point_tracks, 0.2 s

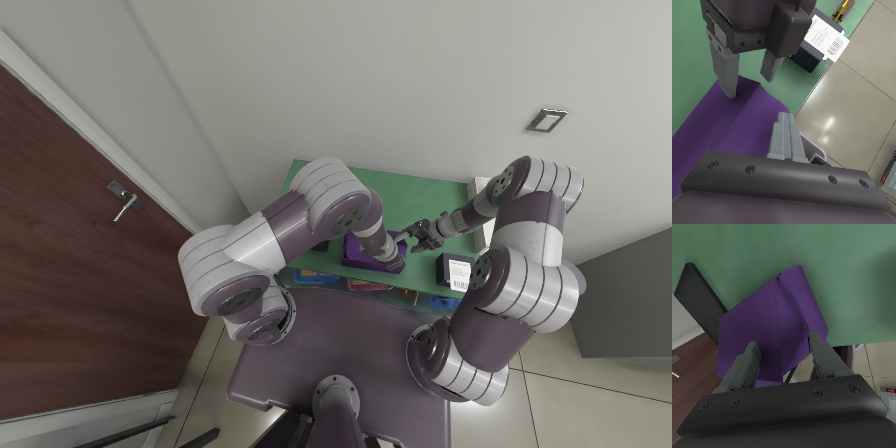R 253 68 802, -48 35 80, 76 62 18, 68. L 203 114 724, 50 33 80, 26 82 -50, 0. Base. Camera 1708, 0 -52 -85
0: (433.4, 231.1, 0.706)
1: (396.8, 234.4, 0.794)
2: (414.2, 249.3, 0.810)
10: (385.9, 249.5, 0.629)
11: (399.1, 261.0, 0.719)
12: (396.7, 255.5, 0.729)
base: (0.000, 0.000, 0.000)

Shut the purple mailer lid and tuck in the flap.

0: (430.2, 227.0, 0.741)
1: (395.4, 230.7, 0.829)
2: (412.2, 244.9, 0.846)
10: (385.3, 249.3, 0.642)
11: (398.6, 260.4, 0.733)
12: (396.1, 255.0, 0.743)
